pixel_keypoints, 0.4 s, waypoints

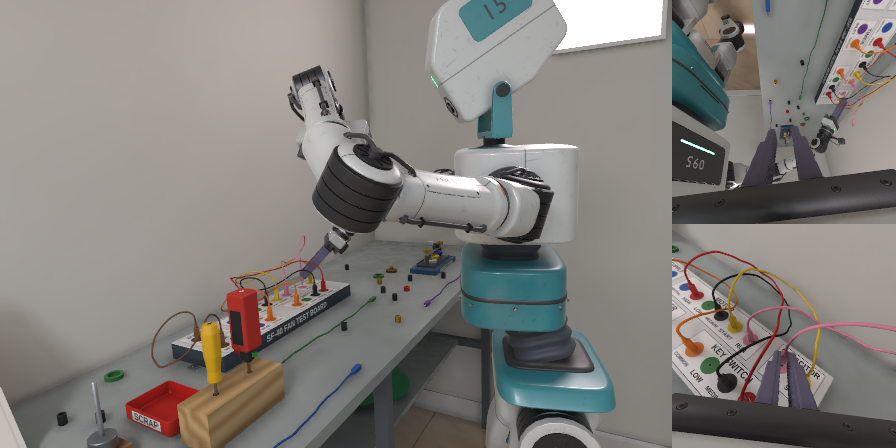R -98 155 1444, -66 74 10, -3 -16 99, 11. L 38 -75 954, 29 58 76, -93 -1 36, 24. Base. Camera 1324, -6 -98 -17

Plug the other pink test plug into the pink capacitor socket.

R493535502468578506468576499 L500385500 B500500500
